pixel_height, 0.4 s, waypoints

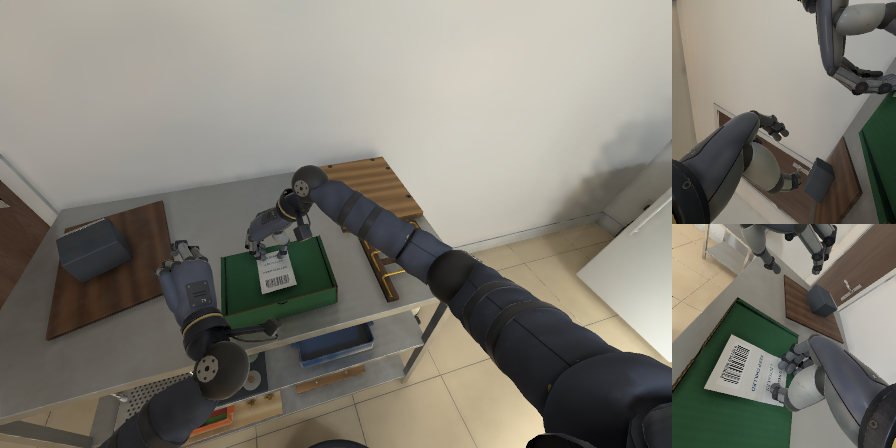R -154 521 407, -1 100 3, -99 -1 -10, 24, tips 18 28 123, 21 67 124, 4 68 125, -12 70 121, -27 72 109. L -293 436 299, -73 46 50, 1 75 -67, 60, tips 15 -9 124, 24 -84 126, 6 -85 125, -10 -40 66, -22 -39 59. Base. Head -9 46. Camera 610, 0 72 70, 100 0 0

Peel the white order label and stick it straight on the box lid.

R272255079500500500501t497499500i500500501m500500500r500500500l500500500 L181270172500500500500t500500500i499500500m500501501r500500500l500500500 B500500500 E501500
